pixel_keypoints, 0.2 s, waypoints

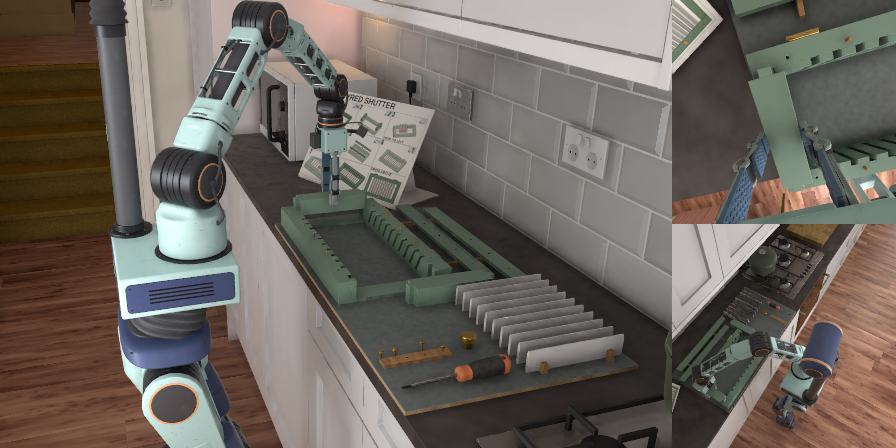R -15 -80 1907, -1 93 37, 32 35 -88, 48. Base. Camera 712, 1 -93 -36

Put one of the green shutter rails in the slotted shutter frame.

R494400504490461502497471506 B500500500
